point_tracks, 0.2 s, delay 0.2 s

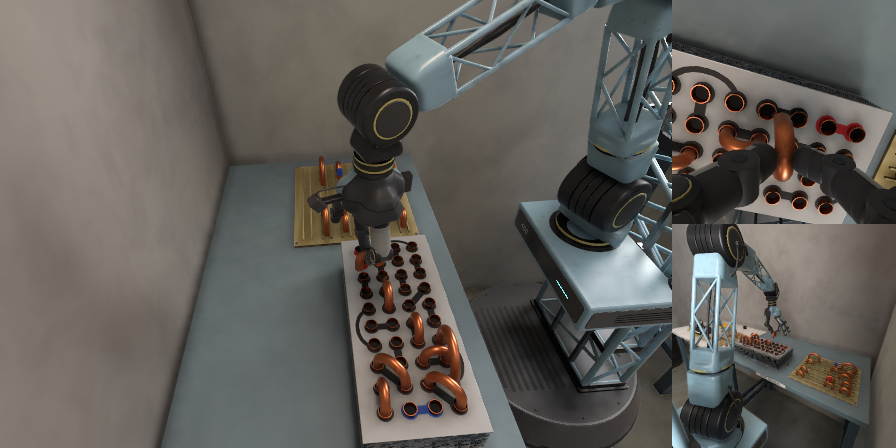R 58 43 704, 2 71 70, -30 -67 68, 9, tips 0 -17 175, 30 100 175, 0 16 178, -30 94 176. Base. Camera 694, -5 -75 -66
0: (370.5, 196.1, 0.619)
1: (370.4, 252.9, 0.694)
2: (364.6, 241.4, 0.714)
3: (0.000, -0.017, 0.175)
4: (0.030, 0.100, 0.175)
5: (0.000, 0.016, 0.178)
6: (-0.030, 0.094, 0.176)
base: (0.000, 0.000, 0.000)

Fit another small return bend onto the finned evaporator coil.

0: (383.9, 237.3, 0.566)
1: (380.9, 292.0, 0.644)
2: (378.7, 282.2, 0.658)
3: (0.000, -0.004, 0.170)
4: (0.030, 0.100, 0.174)
5: (0.000, -0.003, 0.169)
6: (-0.030, 0.095, 0.176)
base: (0.000, 0.000, 0.001)
